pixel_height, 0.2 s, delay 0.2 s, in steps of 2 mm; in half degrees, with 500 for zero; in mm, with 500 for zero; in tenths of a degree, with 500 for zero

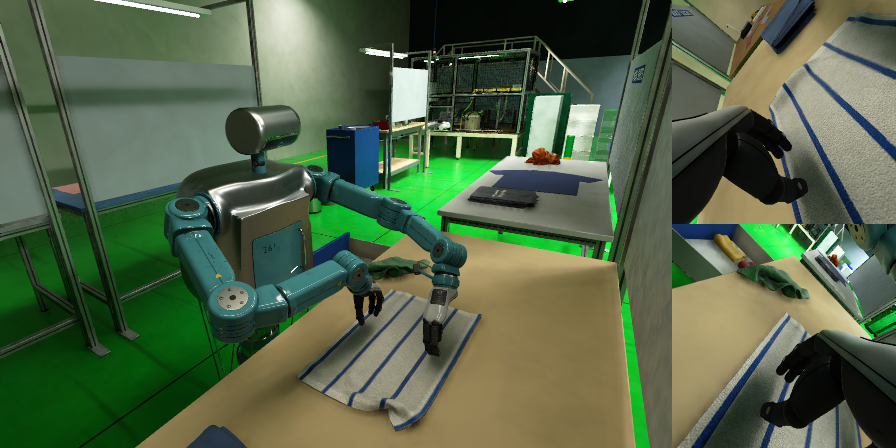R 69 582 857, 0 100 0, 60 0 80, 40, tips 15 19 124, 21 74 125, 4 74 125. L 225 582 732, 9 99 -7, 47 2 88, 40, tips 15 -19 124, 21 -74 125, 4 -74 125. Base. Camera 1435, -1 34 94, 100 3 0

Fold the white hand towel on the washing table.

R367319418500501500500t500500500i500500500m500500500 L434347417500500500501t500500500m500499500 B500500500
